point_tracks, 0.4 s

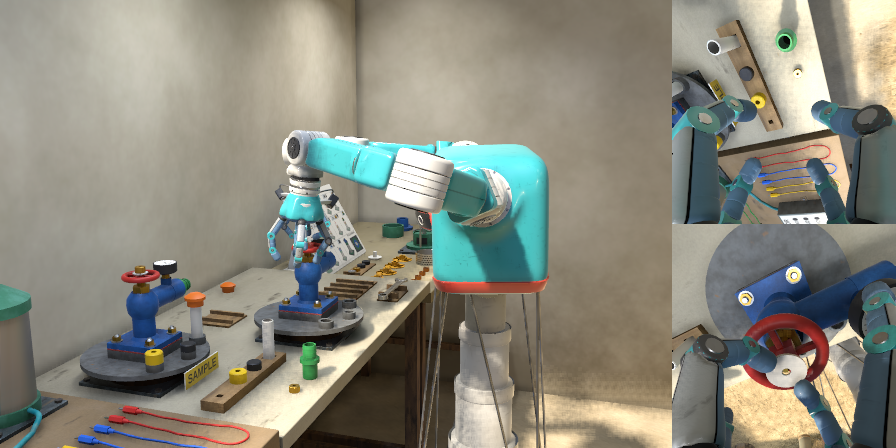R -71 38 1773, 6 98 20, 100 -6 -3, 24, tips 0 -17 110, 79 0 120, 0 21 112, -79 0 120. L -76 64 1436, -12 97 20, 99 10 10, 62, tips 0 38 123, 37 0 123, 0 -38 123, -38 0 123. Base. Camera 605, -2 -98 -19
0: (302.0, 189.9, 1.750)
1: (296.4, 239.3, 1.774)
2: (314.7, 238.2, 1.773)
3: (0.000, -0.017, 0.110)
4: (0.079, 0.000, 0.120)
5: (0.000, 0.021, 0.112)
6: (-0.079, 0.000, 0.120)
10: (302.8, 195.7, 1.411)
11: (316.9, 257.6, 1.440)
12: (275.2, 253.6, 1.431)
13: (0.000, 0.038, 0.123)
14: (0.037, 0.000, 0.123)
15: (0.000, -0.038, 0.123)
16: (-0.038, 0.000, 0.123)
base: (0.000, 0.000, 0.000)

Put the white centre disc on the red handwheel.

0: (302.0, 191.2, 1.750)
1: (299.4, 240.5, 1.774)
2: (311.7, 239.8, 1.773)
3: (0.000, -0.014, 0.109)
5: (0.000, 0.015, 0.109)
10: (302.8, 195.7, 1.411)
11: (316.9, 257.6, 1.440)
12: (275.3, 253.6, 1.432)
13: (0.000, 0.037, 0.123)
14: (0.038, 0.000, 0.123)
